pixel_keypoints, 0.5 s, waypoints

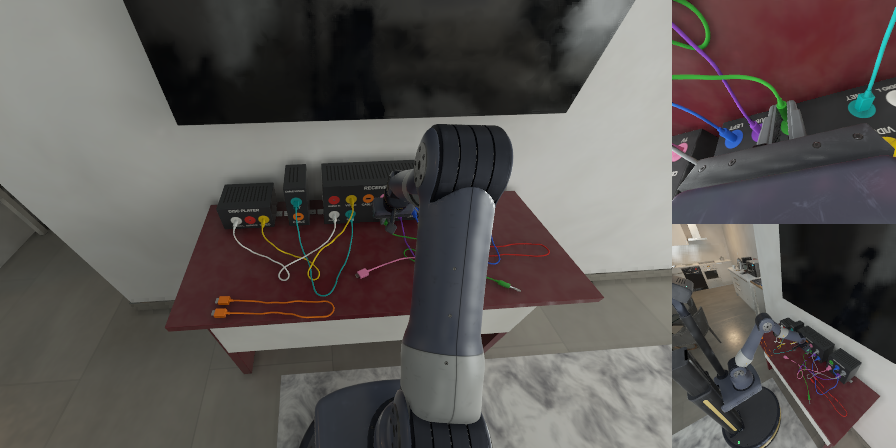R 162 -12 882, -2 38 93, -100 5 -5, 13. Base. Head -6 46. Camera 676, 0 -70 -72

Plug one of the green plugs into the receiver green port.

R555464511550488510544489511 B500500500
